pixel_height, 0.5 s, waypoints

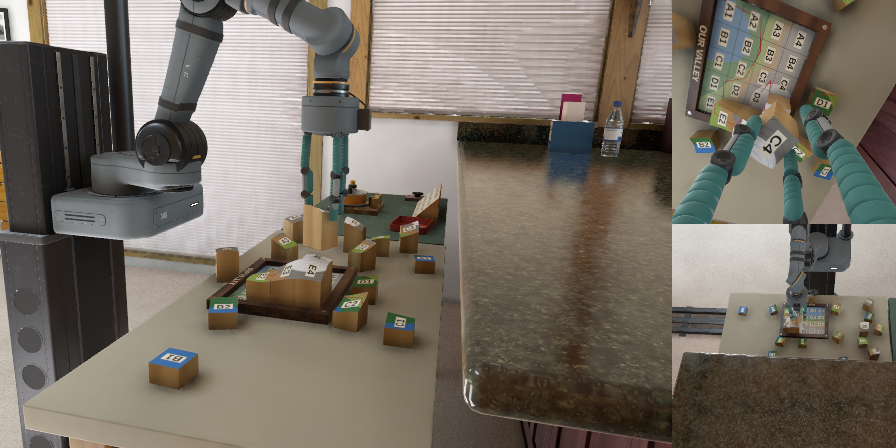R -9 186 907, 0 100 0, 64 0 76, 52. Base. Camera 361, 1 23 97, 100 -4 0

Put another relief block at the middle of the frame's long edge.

R327215150500445501461
